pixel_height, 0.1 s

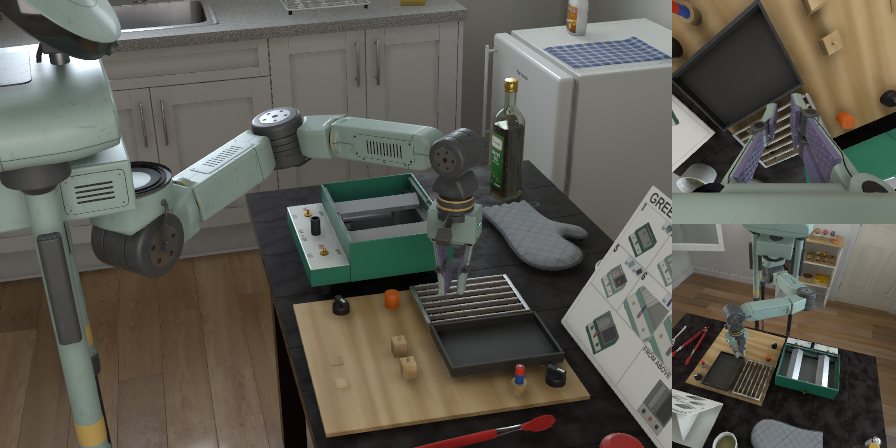R 178 816 1358, 0 100 0, -93 0 37, 16. Base. Camera 939, -2 45 89, 100 4 0

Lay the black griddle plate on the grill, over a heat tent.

R466299115500546500500 B500500500
